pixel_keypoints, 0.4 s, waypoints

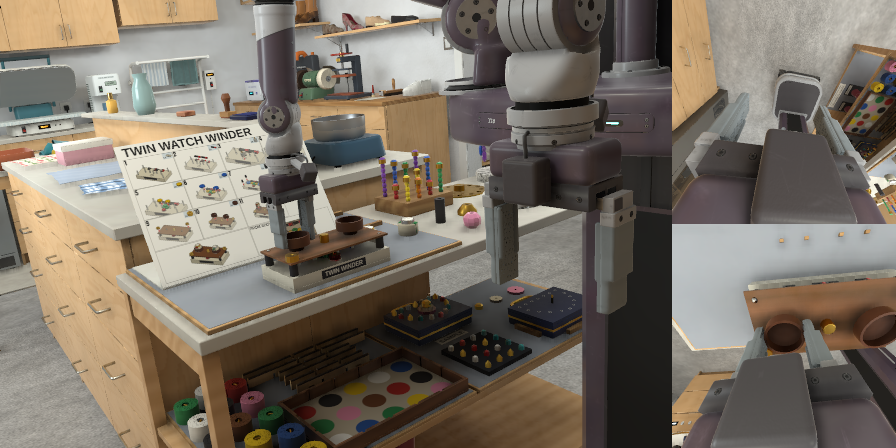R -76 24 1118, 10 96 27, 75 -25 61, 52. L 190 49 530, 11 96 26, -60 -15 79, 94. Base. Camera 401, -10 -96 -26

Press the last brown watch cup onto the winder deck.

R450421501439525495476507504 L714377500664562500779606500 B500500500
